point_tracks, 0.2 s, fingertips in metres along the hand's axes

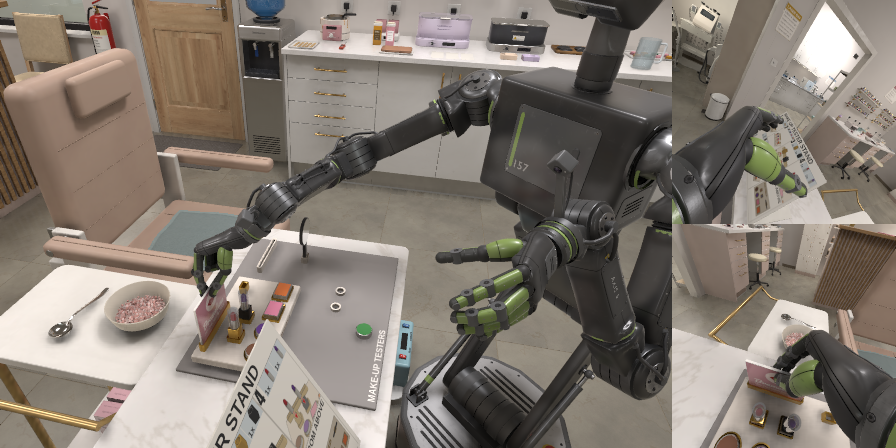R -253 130 878, -18 97 13, -97 -20 16, 0, tips 15 38 124, 24 52 126, 7 53 126, -10 42 56, -22 41 51. L 143 69 546, -96 21 16, 7 -41 91, 96, tips 15 12 123, 21 -106 124, 4 -106 125, -13 -107 122, -28 -104 102. Base. Camera 738, 2 -83 -56
0: (216.5, 229.8, 0.862)
1: (212.3, 289.7, 0.876)
2: (203.1, 287.4, 0.879)
3 thumb: (0.015, 0.038, 0.124)
4 index: (0.024, 0.052, 0.126)
5 middle: (0.007, 0.053, 0.126)
6 ring: (-0.010, 0.042, 0.056)
7 little: (-0.022, 0.041, 0.051)
10: (552.4, 259.8, 0.526)
11: (443.6, 256.6, 0.599)
12: (460.0, 306.1, 0.493)
13 thumb: (0.015, 0.012, 0.123)
14 index: (0.021, -0.106, 0.124)
15 middle: (0.004, -0.106, 0.125)
16 ring: (-0.013, -0.107, 0.122)
17 little: (-0.028, -0.104, 0.102)
base: (0.000, 0.000, 0.000)

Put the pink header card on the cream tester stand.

0: (216.6, 230.2, 0.862)
1: (212.8, 290.1, 0.876)
2: (202.9, 287.7, 0.880)
3 thumb: (0.015, 0.036, 0.124)
4 index: (0.024, 0.054, 0.126)
5 middle: (0.007, 0.055, 0.126)
7 little: (-0.021, 0.041, 0.052)
10: (552.4, 260.0, 0.526)
11: (443.6, 256.8, 0.599)
12: (459.9, 306.2, 0.493)
